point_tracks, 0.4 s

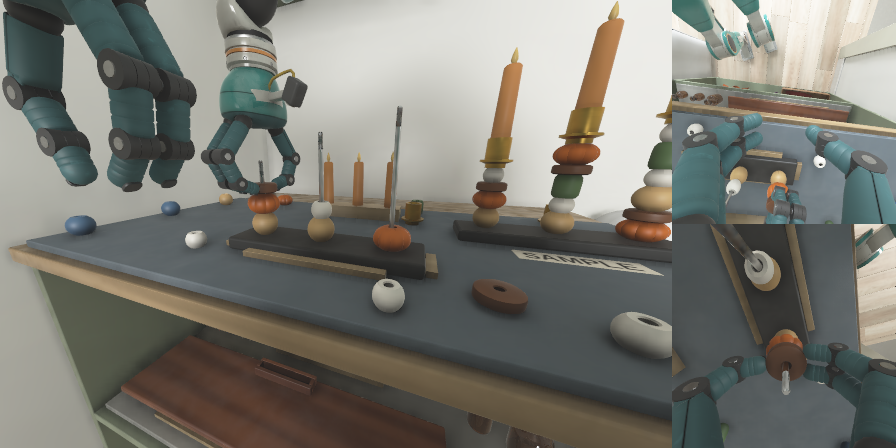R -102 -44 318, 0 96 27, -55 23 -81, 34, tips 0 -25 129, 12 26 130, -12 26 130. L -153 -41 151, 1 96 26, -96 -7 27, 47, tips 0 33 145, 12 -32 146, -12 -31 147. Base. Head -4 16. Camera 132, 0 -96 -27
0: (254.6, 97.5, 0.286)
1: (277.4, 189.6, 0.340)
2: (246.7, 194.0, 0.296)
3: (0.000, -0.025, 0.129)
4: (0.012, 0.026, 0.130)
5: (-0.012, 0.026, 0.130)
10: (46.4, -72.1, 0.119)
11: (75.4, 162.2, 0.160)
12: (144.8, 161.6, 0.142)
13: (0.000, 0.033, 0.145)
14: (0.012, -0.032, 0.146)
15: (-0.012, -0.031, 0.147)
base: (0.000, 0.000, 0.000)
head: (-0.069, 0.273)

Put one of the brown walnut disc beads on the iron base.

0: (254.8, 99.2, 0.286)
1: (279.3, 190.7, 0.343)
2: (244.5, 195.9, 0.294)
3: (0.000, -0.029, 0.129)
4: (0.012, 0.030, 0.130)
5: (-0.012, 0.030, 0.130)
10: (45.4, -72.9, 0.119)
11: (74.7, 162.1, 0.159)
12: (144.3, 161.5, 0.141)
15: (-0.012, -0.032, 0.147)
